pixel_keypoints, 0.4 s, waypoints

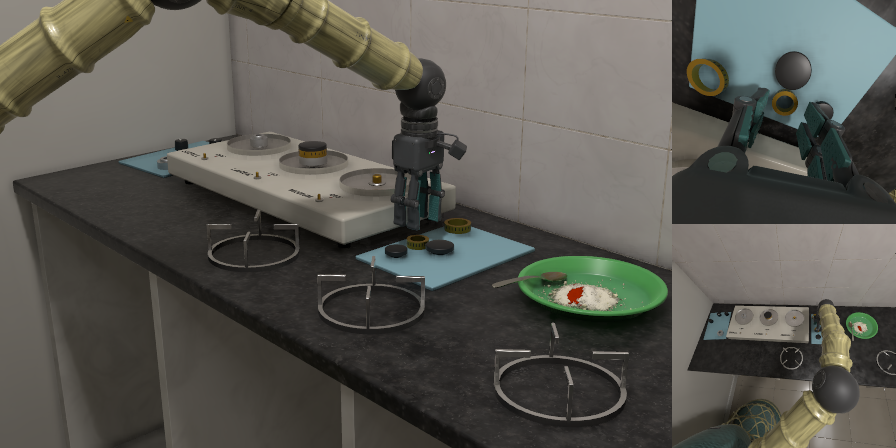R 145 -19 1609, 1 94 34, -68 26 -69, 49. Base. Camera 597, -2 -94 -34

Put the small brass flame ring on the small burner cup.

R581419508593509507568523508 B500500500
